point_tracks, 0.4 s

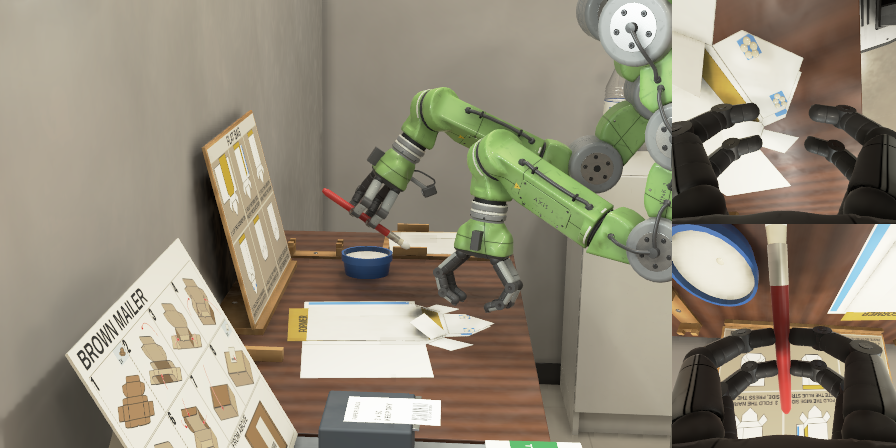R 41 -6 2100, -57 81 15, 6 22 -97, 8, tips 18 -13 130, 18 11 130, -18 11 130, -18 -12 130. L 229 139 1854, -12 98 16, 89 18 -43, 44, tips 18 30 130, 18 -30 130, -18 -30 130, -18 29 130. Base. Camera 617, 0 -97 -24
0: (393.9, 167.6, 2.082)
1: (356.5, 218.3, 2.113)
2: (357.7, 221.5, 2.086)
3: (0.018, -0.013, 0.130)
4: (0.018, 0.011, 0.130)
5: (-0.018, 0.011, 0.130)
6: (-0.018, -0.012, 0.130)
10: (483.9, 236.2, 1.835)
11: (491.7, 311.2, 1.840)
12: (455.4, 303.0, 1.868)
13: (0.018, 0.030, 0.130)
14: (0.018, -0.030, 0.130)
15: (-0.018, -0.030, 0.130)
16: (-0.018, 0.029, 0.130)
base: (0.000, 0.000, 0.000)

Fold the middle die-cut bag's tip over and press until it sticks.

0: (378.3, 162.7, 2.126)
1: (345.4, 213.7, 2.162)
2: (345.0, 216.0, 2.143)
3: (0.018, -0.005, 0.126)
4: (0.018, -0.004, 0.121)
5: (-0.018, -0.004, 0.121)
6: (-0.018, 0.004, 0.120)
10: (487.2, 253.3, 1.872)
11: (495.8, 326.8, 1.877)
12: (459.3, 319.4, 1.901)
15: (-0.018, -0.029, 0.131)
16: (-0.018, 0.029, 0.131)
